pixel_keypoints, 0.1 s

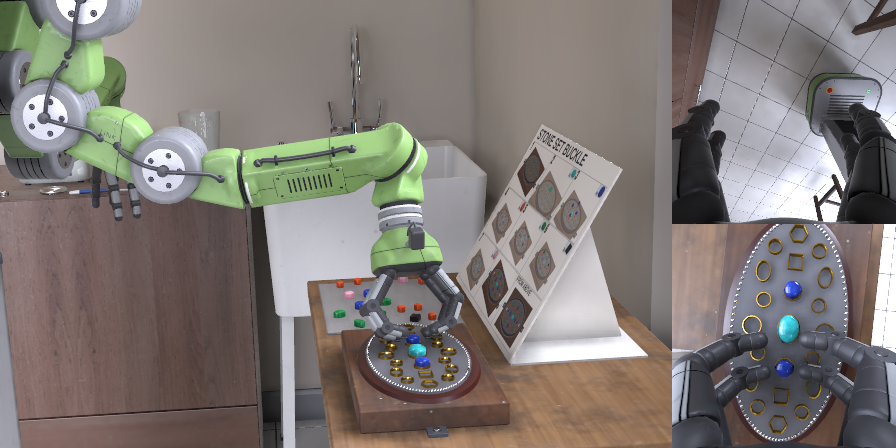R 107 154 1469, 12 97 -20, -98 8 -18, 27, tips 18 -22 131, 18 22 130, -18 21 131, -18 -22 131. L -440 -34 2213, 4 97 23, 48 18 -86, 126, tips 18 74 147, 18 -74 147, -18 -74 147, -18 74 147. Base. Camera 541, -4 -97 -23

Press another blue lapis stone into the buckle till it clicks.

R567529499594658499563664499t500501500i500500500m500500500r500500500 L275385500 B500500500
